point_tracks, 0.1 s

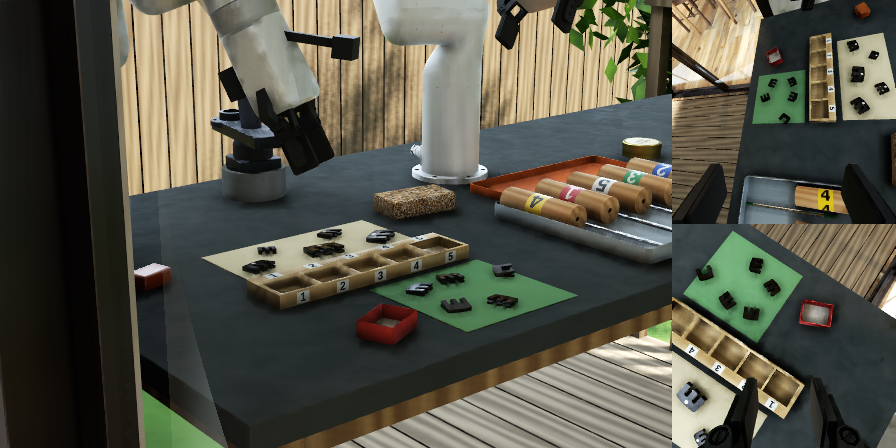R -33 -87 1270, 42 90 9, -33 24 -91, 43. L 259 -257 1472, -34 86 -38, -63 9 77, 89. Camera 1270, -1 -96 -29
0: (261.0, 49.2, 1.259)
1: (315.4, 141.5, 1.298)
2: (295.8, 151.4, 1.241)
10: (556.4, -43.3, 1.517)
11: (501.6, 36.4, 1.514)
12: (564.9, 17.7, 1.430)

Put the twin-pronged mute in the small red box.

0: (302.0, 63.7, 1.280)
1: (354.0, 153.4, 1.323)
2: (340.3, 163.5, 1.264)
10: (556.5, -43.2, 1.517)
11: (501.6, 36.4, 1.514)
12: (565.0, 17.7, 1.430)
